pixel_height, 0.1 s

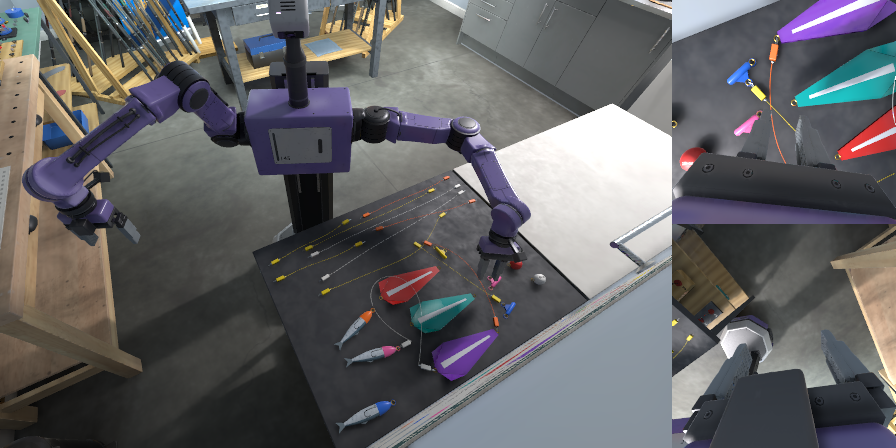R -557 661 437, 0 100 0, -100 0 -6, 94. L 464 851 435, -4 92 -39, -99 0 10, 34. Base. Camera 934, 0 81 59, 100 -1 0

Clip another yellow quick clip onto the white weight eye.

R112237273 L471263085496562503500
